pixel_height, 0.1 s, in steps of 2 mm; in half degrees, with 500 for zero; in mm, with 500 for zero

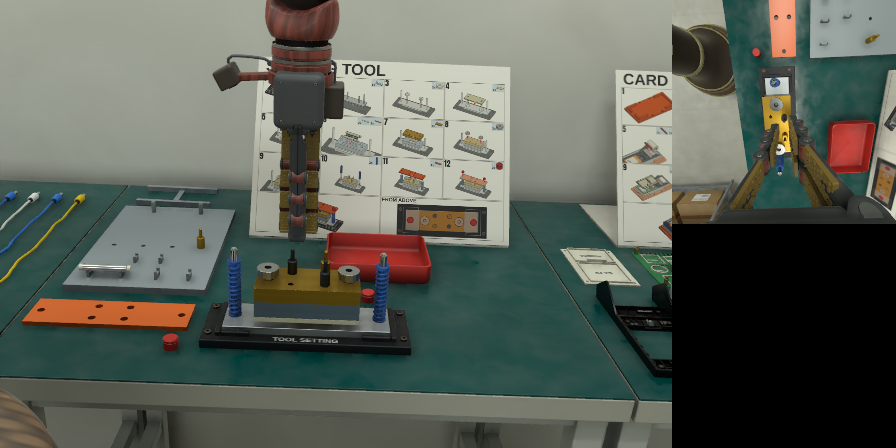R -32 303 722, 0 100 0, 1 0 100, 15. Camera 1246, 2 39 92, 100 -4 0

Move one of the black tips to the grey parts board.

R297227467
